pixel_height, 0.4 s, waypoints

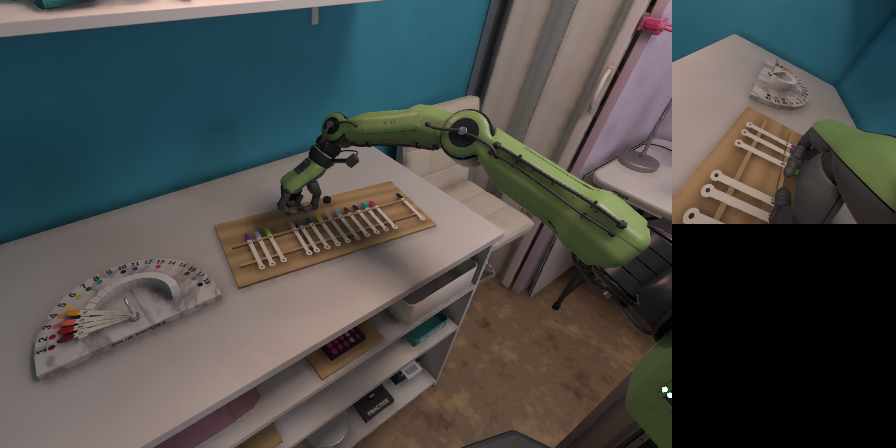R -62 585 737, 2 100 -8, -94 -1 -35, 6, tips 17 32 106, 18 62 107, 6 43 75, -10 40 66. Base. Camera 659, 3 64 77, 100 -4 0

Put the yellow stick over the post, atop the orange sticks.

R299214074500500500501t500500500i500500500m500500500r500500499 B435500500
